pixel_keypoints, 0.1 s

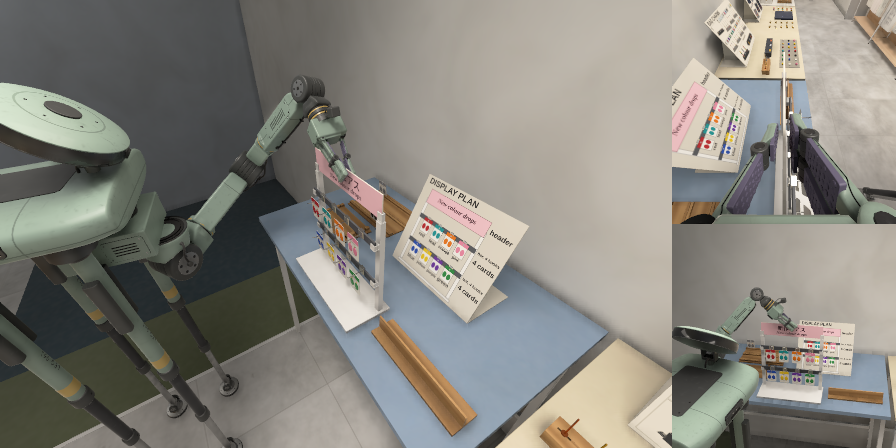R 25 -134 766, 40 90 -15, -87 33 -37, 14. Base. Camera 747, -7 -80 -60

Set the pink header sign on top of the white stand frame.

R490356494514413494503419494 B500500500
